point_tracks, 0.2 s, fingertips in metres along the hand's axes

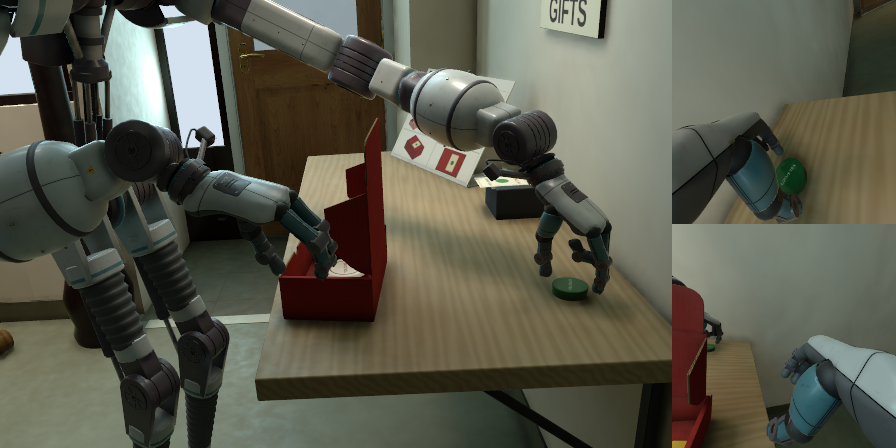R -51 51 828, 46 77 44, 77 -10 -64, 70, tips 21 12 153, 30 103 154, 5 103 154. L 406 88 1030, 7 93 36, -67 -23 71, 49, tips 22 -11 153, 22 -105 154, 9 -54 93. Base. Camera 517, -7 -93 -36
0: (252.7, 191.4, 0.775)
1: (275.3, 262.1, 0.856)
2: (322.9, 258.2, 0.799)
3 thumb: (0.021, 0.012, 0.153)
4 index: (0.030, 0.103, 0.154)
5 middle: (0.005, 0.103, 0.154)
10: (576.3, 208.5, 0.986)
11: (552.5, 268.4, 1.054)
12: (590.3, 279.8, 1.005)
13 thumb: (0.022, -0.011, 0.153)
14 index: (0.022, -0.105, 0.154)
15 middle: (0.009, -0.054, 0.093)
base: (0.000, 0.000, 0.000)

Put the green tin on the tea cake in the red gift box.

0: (252.5, 191.8, 0.775)
1: (274.9, 262.5, 0.857)
2: (322.8, 258.6, 0.799)
3 thumb: (0.021, 0.011, 0.153)
10: (575.3, 217.5, 0.992)
11: (552.0, 276.6, 1.060)
12: (589.5, 288.3, 1.011)
13 thumb: (0.022, -0.010, 0.153)
